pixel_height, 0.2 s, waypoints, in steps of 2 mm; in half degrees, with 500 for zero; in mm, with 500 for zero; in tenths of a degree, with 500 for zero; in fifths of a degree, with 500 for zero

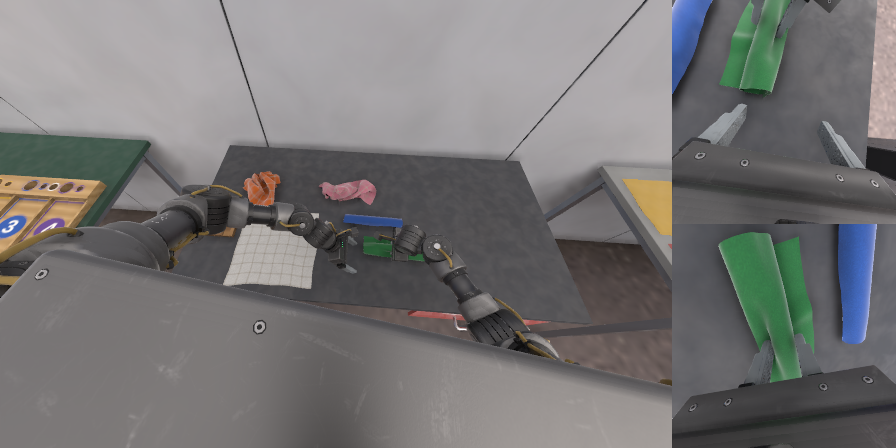R 223 794 351, 3 95 30, 9 -31 95, 31. L 63 779 310, 57 82 -4, -6 0 -100, 100. Base. Head 12 60. Camera 1622, 0 87 50, 100 0 0

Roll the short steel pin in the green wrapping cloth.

R393246414485500501494 L352256422 B500500500
